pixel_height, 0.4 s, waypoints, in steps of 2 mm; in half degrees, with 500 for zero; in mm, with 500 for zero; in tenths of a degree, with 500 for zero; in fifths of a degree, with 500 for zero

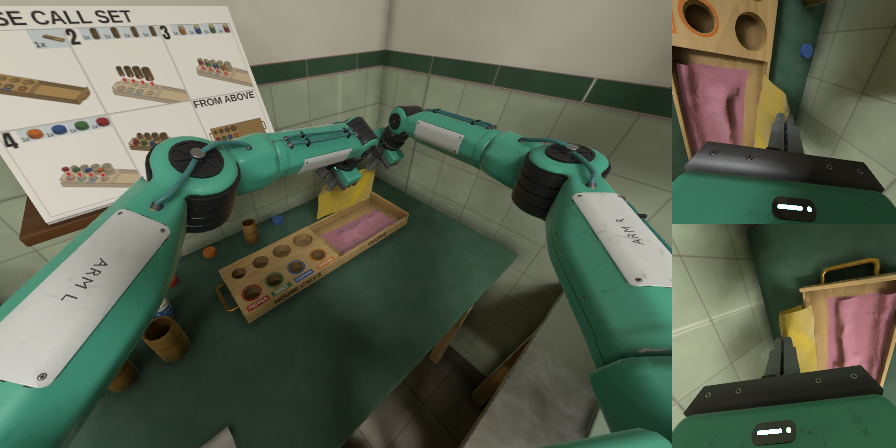R 114 404 772, -34 85 41, 53 53 -66, 2. L -19 407 655, -33 85 40, -54 -52 66, 2. Base. Head -8 40. Camera 1415, 0 65 76, 100 0 0

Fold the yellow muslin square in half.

R369169498500500500498 L328188497500500500501 B500500500
